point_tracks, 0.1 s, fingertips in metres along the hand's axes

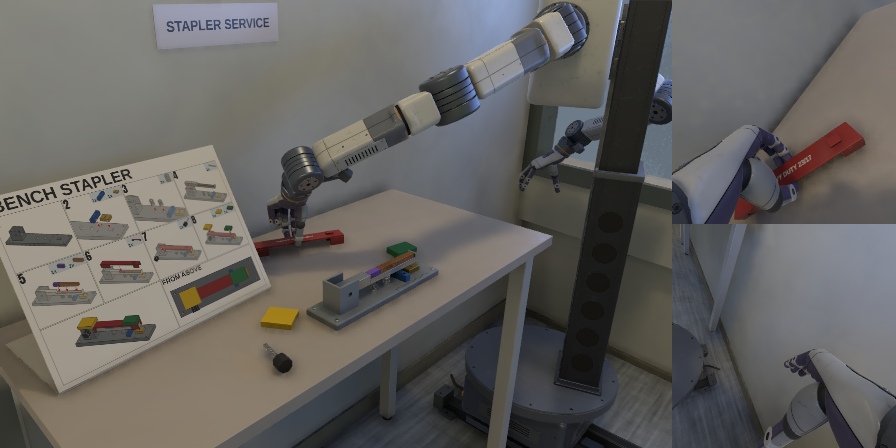R 710 -124 1961, 0 93 38, -98 -7 16, 96, tips 15 -12 123, 21 106 124, 4 106 125, -13 107 122, -28 104 102. L -95 31 1278, -2 92 40, 38 38 -85, 27, tips 15 -24 124, 23 -66 125, 6 -66 125, -10 -40 60, -20 -39 55. Base. Camera 1339, 0 -93 -38
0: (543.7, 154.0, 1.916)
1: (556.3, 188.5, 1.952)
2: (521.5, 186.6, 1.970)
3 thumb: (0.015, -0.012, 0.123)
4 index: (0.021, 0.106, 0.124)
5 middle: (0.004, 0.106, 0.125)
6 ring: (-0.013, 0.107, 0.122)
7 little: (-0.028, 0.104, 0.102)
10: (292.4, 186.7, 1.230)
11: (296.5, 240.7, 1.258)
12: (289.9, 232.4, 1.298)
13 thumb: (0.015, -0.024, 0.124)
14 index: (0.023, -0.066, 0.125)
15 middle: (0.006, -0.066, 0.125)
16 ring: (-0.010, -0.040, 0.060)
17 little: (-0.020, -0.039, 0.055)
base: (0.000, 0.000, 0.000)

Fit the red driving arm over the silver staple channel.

0: (543.8, 154.0, 1.916)
1: (556.3, 188.5, 1.952)
2: (521.6, 186.6, 1.970)
10: (292.3, 183.2, 1.227)
11: (295.4, 236.1, 1.261)
12: (290.8, 230.5, 1.289)
13 thumb: (0.017, -0.045, 0.118)
14 index: (0.022, -0.053, 0.122)
15 middle: (0.005, -0.057, 0.122)
16 ring: (-0.010, -0.041, 0.057)
17 little: (-0.020, -0.039, 0.053)
